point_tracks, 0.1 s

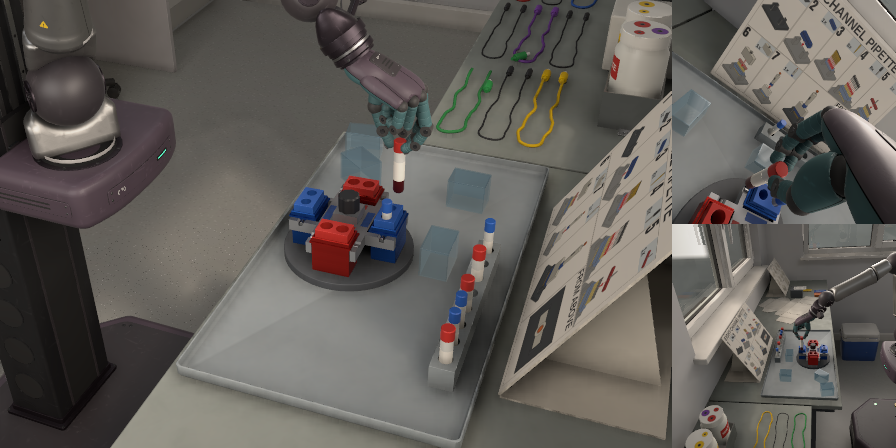R 87 -115 1200, 4 82 57, 94 17 -31, 10, tips 15 34 124, 24 59 125, 7 59 124, -10 43 56, -22 42 51. Base. Camera 778, -1 -82 -58
0: (397.8, 58.6, 1.131)
1: (387.7, 138.2, 1.204)
2: (408.5, 141.2, 1.195)
3: (0.015, 0.034, 0.124)
4: (0.024, 0.059, 0.125)
5: (0.007, 0.059, 0.124)
6: (-0.010, 0.043, 0.056)
7: (-0.022, 0.042, 0.051)
base: (0.000, 0.000, 0.000)

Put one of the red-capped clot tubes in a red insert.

0: (370.7, 50.4, 1.154)
1: (365.9, 129.5, 1.226)
2: (379.4, 131.4, 1.219)
3: (0.016, 0.044, 0.121)
4: (0.022, 0.053, 0.123)
5: (0.006, 0.054, 0.123)
7: (-0.021, 0.041, 0.051)
